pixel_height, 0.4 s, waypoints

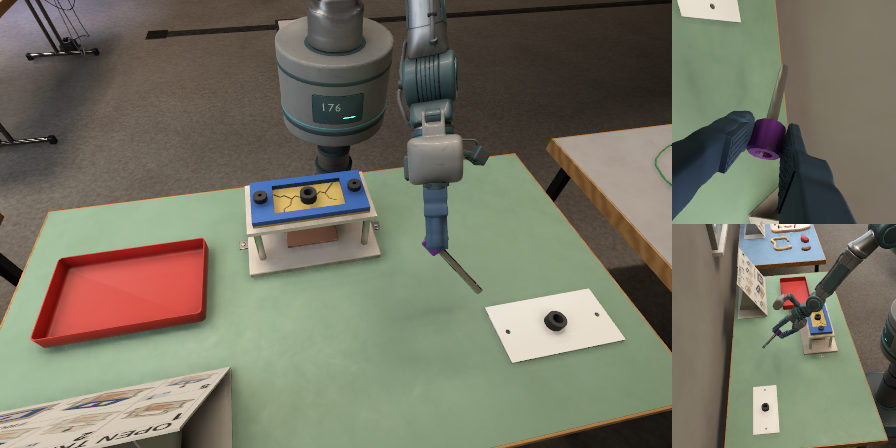R 162 451 339, 6 68 -73, -26 -70 -67, 29. Base. Camera 695, 1 77 64, 100 -1 0

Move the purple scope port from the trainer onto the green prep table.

R450290155499552449491 B500500500
